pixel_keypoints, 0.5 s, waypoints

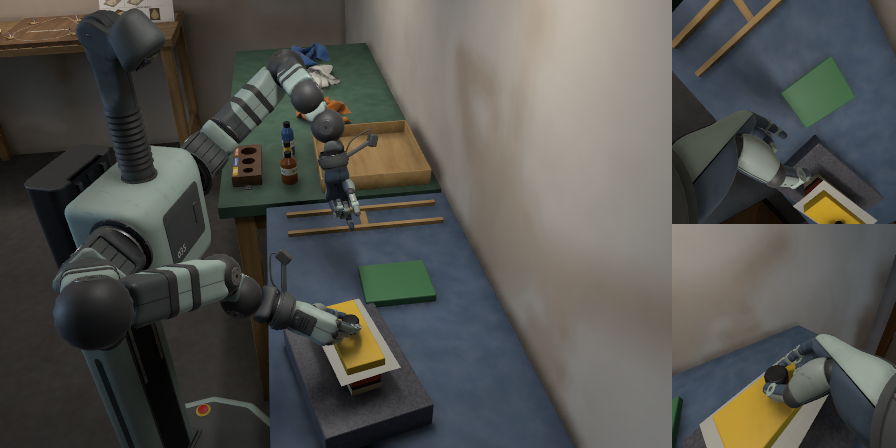R 24 174 1004, 64 15 75, 66 39 -64, 15, tips 13 20 104, 13 57 105, 6 38 53, -9 36 47. L 38 -12 1200, 34 86 -37, 16 -44 -88, 34, tips 13 -7 105, 12 -71 106, 6 -36 63, -8 -34 55. Base. Camera 874, -3 -82 -57

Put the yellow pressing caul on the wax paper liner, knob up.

R466642500505635503521654497t500493500i500508500m500500501r500499501 L498421500519482502514498498t500499500i500500499m500500500r500500500 B500500500
